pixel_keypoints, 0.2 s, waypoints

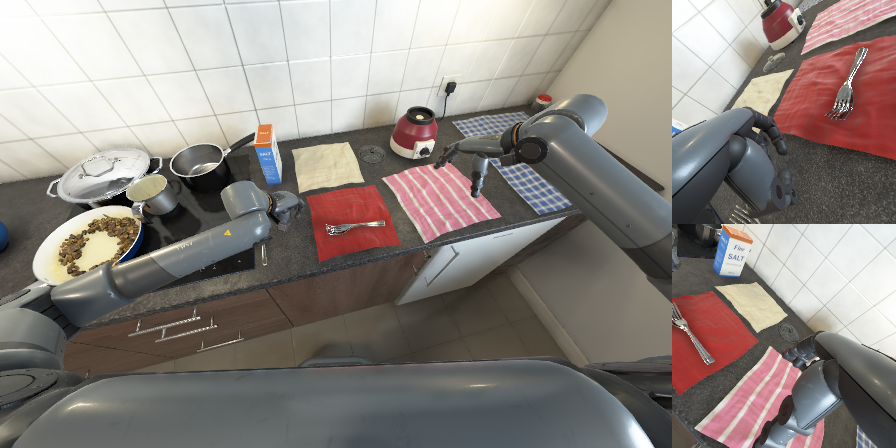R 304 -117 571, -1 58 82, -46 -73 51, 96, tips 17 -13 122, 29 106 123, 6 107 125, -18 107 121. L -132 -9 686, 0 57 82, -45 74 -51, 7, tips 17 -30 107, 25 -63 109, 6 -44 74, -13 -40 66. Base. Head -2 55. Camera 1520, 0 -57 -82

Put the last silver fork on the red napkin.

R645365500t500500500i500500500m500500500r500500500 L438457507443503504451490508t500500500i500500500m500500500r500499500 B500500500
